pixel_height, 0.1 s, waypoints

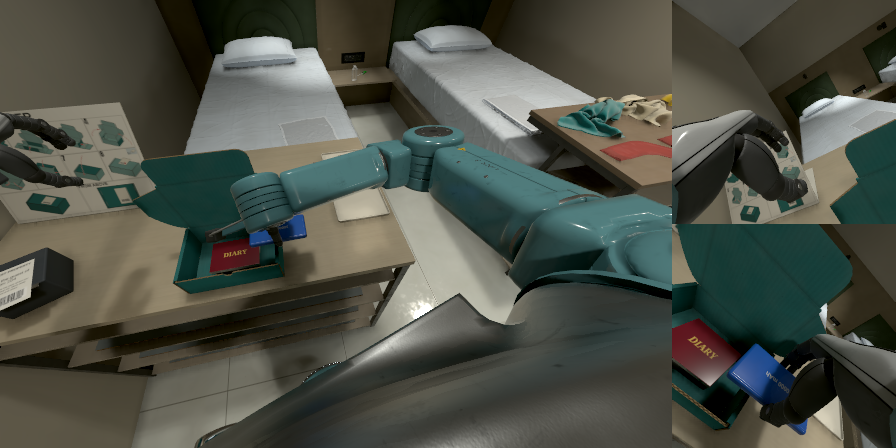R -135 424 304, 0 100 -1, -20 1 98, 61, tips 15 10 125, 21 85 126, 4 86 125. L -453 239 310, 2 85 53, 35 49 -80, 57, tips 15 -11 124, 21 -83 126, 4 -83 125. Base. Head -27 53. Camera 562, 0 80 60, 100 0 0

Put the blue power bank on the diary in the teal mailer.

R254229138501503501486t501520498i499485499m500492499 L067160322500501500501t500500500i500500500m500500500 B500500500
